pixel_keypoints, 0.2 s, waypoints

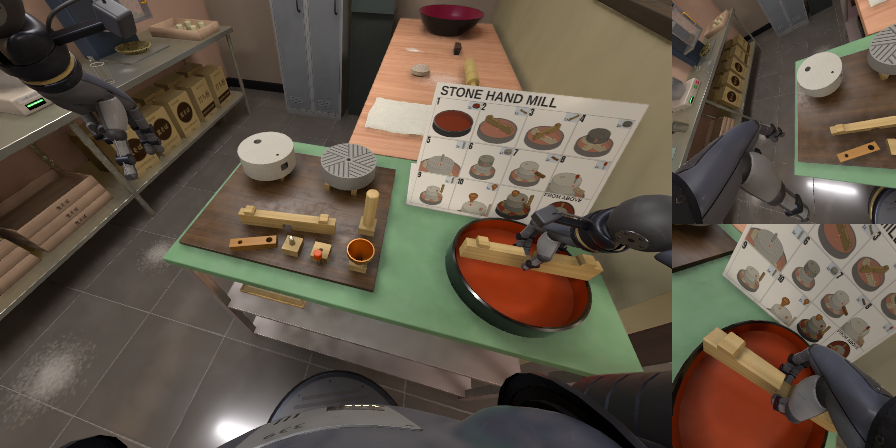R 402 74 519, -4 74 67, 23 -64 73, 18, tips 16 30 124, 24 64 125, 7 64 125, -10 42 56, -22 42 51. L -323 -110 408, 8 79 60, 28 56 -78, 96, tips 15 12 123, 23 -106 124, 6 -106 125, -10 -40 66, -21 -39 60. Base. Head -7 52. Camera 528, 0 -62 -78

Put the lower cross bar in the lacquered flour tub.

R722491506687559522682547500t501513496i499494498m500494497r500499501l501500501 L260276500t500500500i499500500m500500500r500500500l500500500 B500500500
